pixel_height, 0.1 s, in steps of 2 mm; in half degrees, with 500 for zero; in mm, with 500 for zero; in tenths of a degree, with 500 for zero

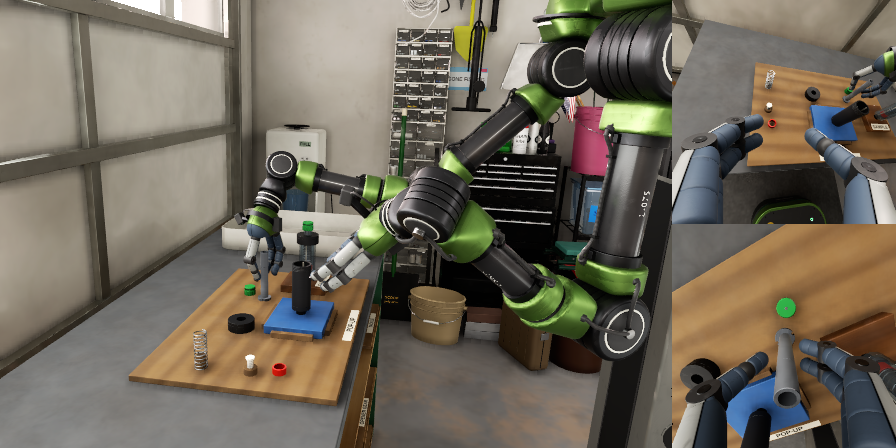R -153 413 1134, 0 100 0, 48 0 87, 33, tips 0 -26 145, 12 25 146, -12 25 146. L -1 276 778, -66 68 32, 27 -19 95, 45, tips 0 32 146, 12 -31 147, -12 -31 147. Base. Camera 1295, 1 25 97, 100 -3 0

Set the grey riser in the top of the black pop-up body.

R263277432500500500501t500500500i500500500m500500500 L329268510500500500501t500500500i500500500m500500500 B500500500
